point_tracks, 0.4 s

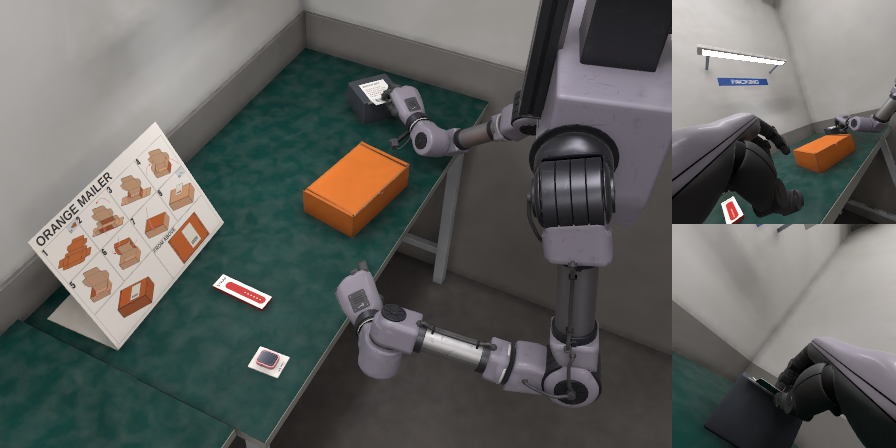R 141 -339 2098, -34 -18 92, -21 -94 -26, 0, tips 15 42 123, 21 55 125, 5 55 125, -11 40 62, -27 38 57. L 64 123 1545, 7 -3 100, 42 91 -1, 32, tips 15 -14 125, 23 -79 126, 5 -44 75, -11 -40 66, -27 -37 59. Base. Camera 2112, 0 -70 -71
0: (404.6, 101.1, 1.988)
1: (386.9, 103.3, 2.101)
2: (385.5, 96.1, 2.096)
3: (0.015, 0.042, 0.123)
4: (0.021, 0.055, 0.125)
5: (0.005, 0.055, 0.125)
6: (-0.011, 0.040, 0.062)
7: (-0.027, 0.038, 0.057)
10: (364.5, 290.5, 1.425)
11: (372.0, 295.4, 1.545)
12: (361.1, 272.2, 1.545)
13: (0.015, -0.014, 0.125)
14: (0.023, -0.079, 0.126)
15: (0.005, -0.044, 0.075)
16: (-0.011, -0.040, 0.066)
17: (-0.027, -0.037, 0.059)
base: (0.000, 0.000, 0.000)

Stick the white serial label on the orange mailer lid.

0: (407.9, 91.7, 1.951)
1: (389.9, 94.7, 2.065)
2: (388.4, 87.2, 2.060)
3: (0.016, 0.050, 0.121)
4: (0.021, 0.049, 0.123)
5: (0.005, 0.050, 0.123)
6: (-0.011, 0.041, 0.058)
7: (-0.027, 0.038, 0.054)
10: (364.7, 290.7, 1.425)
11: (372.2, 295.6, 1.545)
12: (361.3, 272.3, 1.545)
14: (0.023, -0.078, 0.126)
